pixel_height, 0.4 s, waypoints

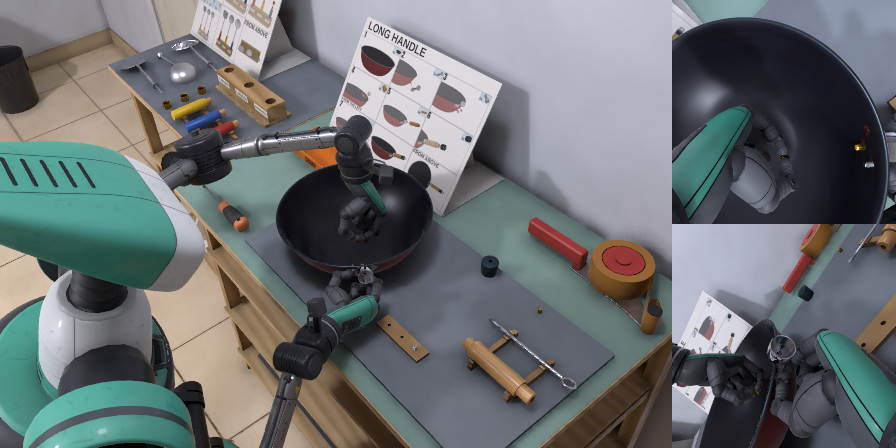R -36 870 807, -6 2 100, 97 22 5, 0, tips 18 35 106, 19 54 108, 7 44 68, -10 41 61, -22 40 55. L -41 886 900, -50 77 -39, -69 -63 -37, 0, tips 18 -35 106, 19 -54 108, 6 -44 64, -10 -42 57, -22 -41 52. Base. Camera 952, -5 68 73, 100 8 0

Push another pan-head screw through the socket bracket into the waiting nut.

R353270082499500499500t500502499i501497499m500500500r500500500l501500499 L351241079496451535501t500497499i500504498m500500500r501501501l501501500 B500500500
